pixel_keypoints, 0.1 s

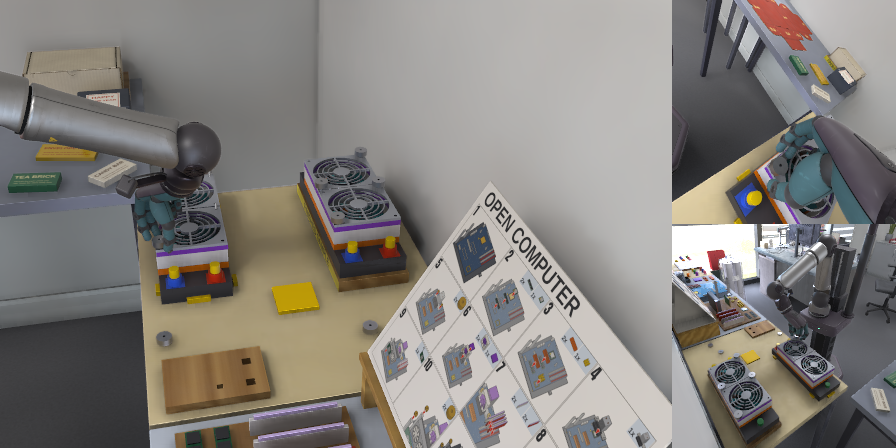R -295 24 1331, -2 84 54, -66 -42 63, 36, tips 15 21 125, 24 73 125, 6 73 125, -10 40 66, -22 39 59. Base. Camera 848, 2 -84 -54

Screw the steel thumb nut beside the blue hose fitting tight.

R317426500341524509307516491t500499500i500501500m500501500r500500500l500500500 B500500500
